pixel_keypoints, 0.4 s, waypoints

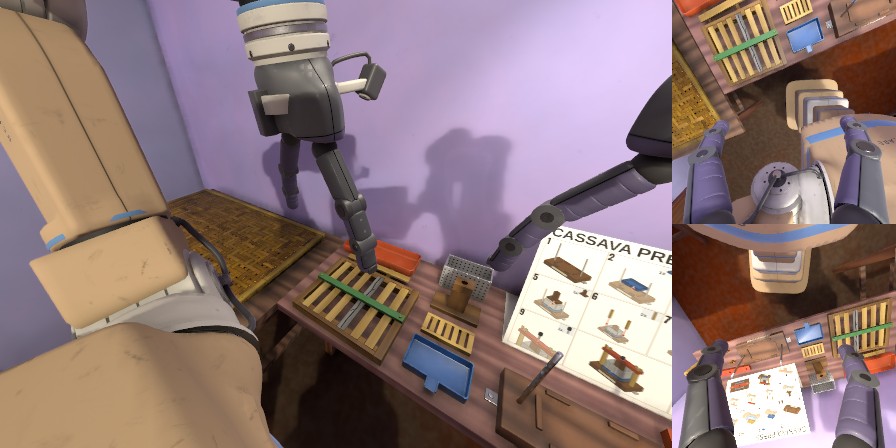R 182 58 144, 0 86 52, -58 -42 70, 126, tips 0 -74 146, 0 74 147. L -16 -1 257, 12 81 58, 57 42 -70, 126, tips 0 75 146, 0 -74 147. Base. Head 55 31. Camera 531, 0 -86 -51

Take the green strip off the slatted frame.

R915312550925813538663544520 L464318520528545516456461512 B561571578
